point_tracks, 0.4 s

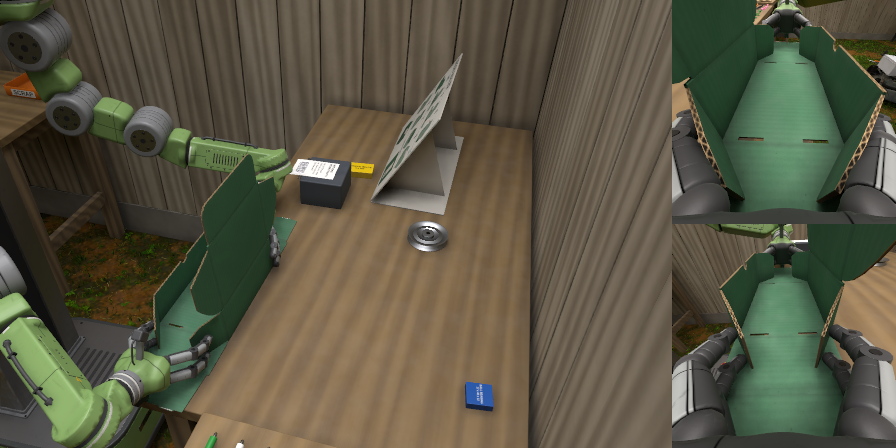R -298 223 1060, 27 -28 92, 96 19 -23, 102, tips 18 -60 147, 18 58 148, -18 56 148, -18 -55 148. L -218 66 1271, -26 84 -47, -96 -17 22, 126, tips 19 83 140, 18 -84 139, -18 -83 140, -18 83 140. Base. Camera 1640, 0 -79 -61
0: (138.9, 374.6, 0.949)
1: (148.3, 333.4, 1.074)
2: (206.1, 348.8, 1.046)
3: (0.018, -0.060, 0.147)
4: (0.018, 0.058, 0.148)
5: (-0.018, 0.056, 0.148)
6: (-0.018, -0.055, 0.148)
10: (255.7, 208.3, 1.327)
11: (209.0, 246.5, 1.287)
12: (268.6, 258.4, 1.255)
13: (0.019, 0.083, 0.140)
14: (0.018, -0.084, 0.139)
15: (-0.018, -0.083, 0.140)
16: (-0.018, 0.083, 0.140)
base: (0.000, 0.000, 0.000)

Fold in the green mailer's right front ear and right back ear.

0: (139.7, 373.0, 0.951)
1: (151.6, 332.8, 1.075)
2: (204.0, 346.6, 1.049)
3: (0.018, -0.055, 0.147)
4: (0.018, 0.050, 0.148)
5: (-0.018, 0.051, 0.148)
6: (-0.018, -0.050, 0.147)
10: (255.7, 208.6, 1.328)
11: (209.0, 246.7, 1.287)
12: (268.5, 258.7, 1.255)
13: (0.019, 0.081, 0.141)
14: (0.018, -0.081, 0.140)
15: (-0.018, -0.064, 0.147)
16: (-0.018, 0.065, 0.147)
